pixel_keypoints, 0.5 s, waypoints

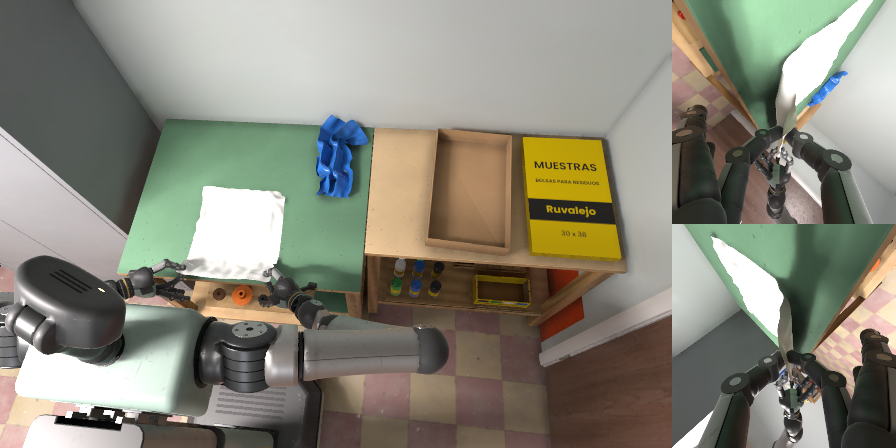R -204 156 1356, -62 -35 71, -1 90 43, 0, tips 0 -5 146, 23 88 140, 0 10 148, -23 88 140. L -470 142 1385, 79 -25 56, 1 -91 -42, 0, tips 0 9 145, 23 -89 140, 0 -7 149, -23 -88 140. Base. Camera 2150, -6 -43 -90

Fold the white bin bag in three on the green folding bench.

R453604500431570498431583501t500506498i500500500m500489496r500500500 L305589499345562498346575501t500494497i500500499m500512495r500500500 B460499499
